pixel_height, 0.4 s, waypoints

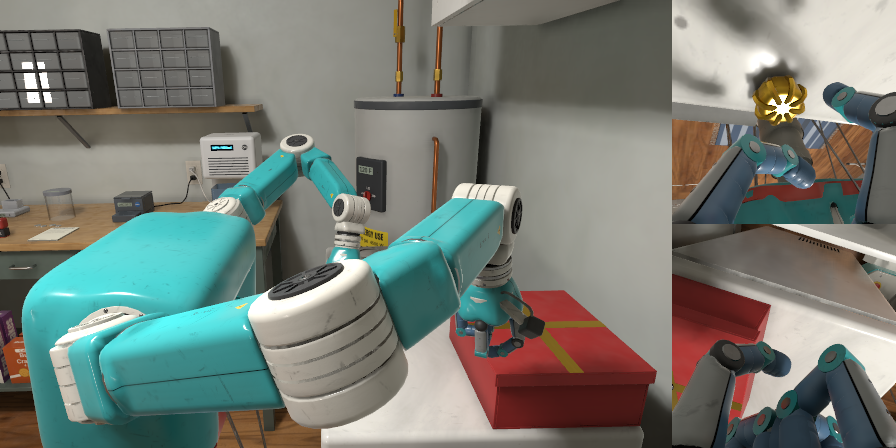R 204 353 538, 14 98 14, -87 5 49, 0, tips 0 -3 114, 10 0 60, 0 2 65, -10 0 60. L 2 467 921, -14 93 -33, 92 0 -39, 71, tips 0 43 123, -17 0 99, 0 -41 123, -94 0 110. Base. Camera 529, 0 29 96, 100 2 0

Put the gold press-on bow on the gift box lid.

R487352176500500500501t500500500i503500462m500504449r495500461 L338311043500500500499t500500500i499500495m500500500r500500500 B500500500
